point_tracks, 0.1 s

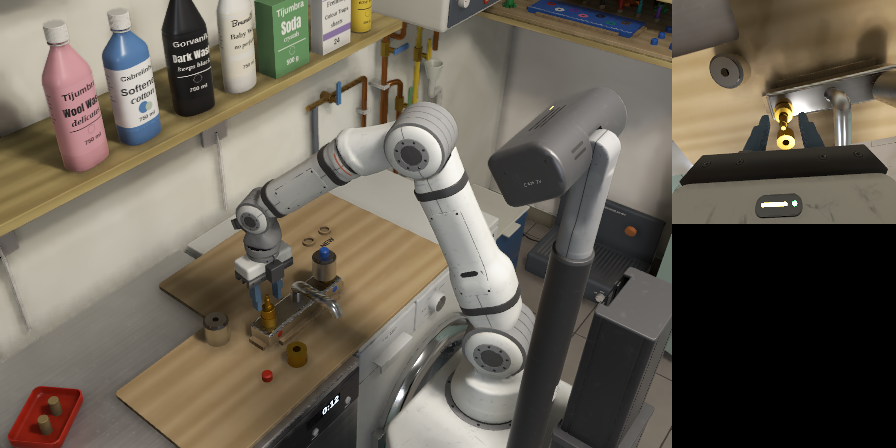R -141 152 1497, 1 79 61, 74 -42 53, 41. Base. Camera 1147, 0 -80 -61
0: (262.2, 252.2, 1.424)
1: (254.4, 304.3, 1.481)
2: (277.8, 290.4, 1.513)
base: (0.000, 0.000, 0.000)

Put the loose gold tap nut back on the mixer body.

0: (262.2, 243.3, 1.407)
1: (251.6, 298.0, 1.460)
2: (280.6, 280.8, 1.499)
